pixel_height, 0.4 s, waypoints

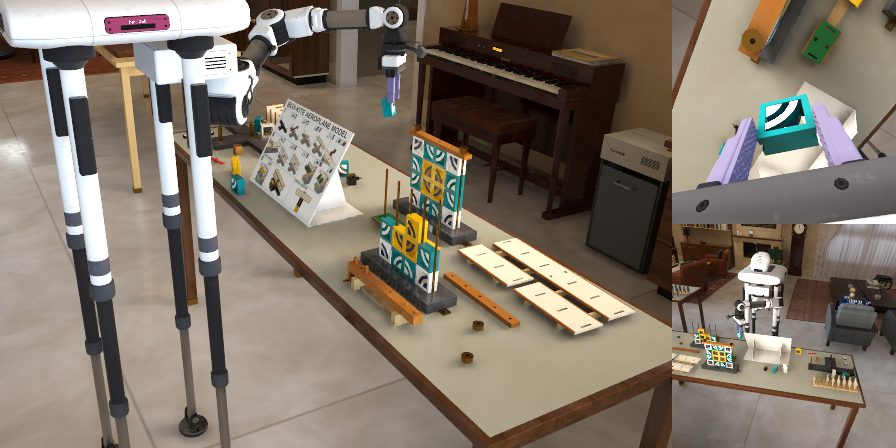R 175 528 1995, 2 100 -8, -30 -7 -95, 53. Base. Camera 883, 1 43 90, 100 -2 0

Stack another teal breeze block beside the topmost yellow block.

R399107355507561493490 B500500500
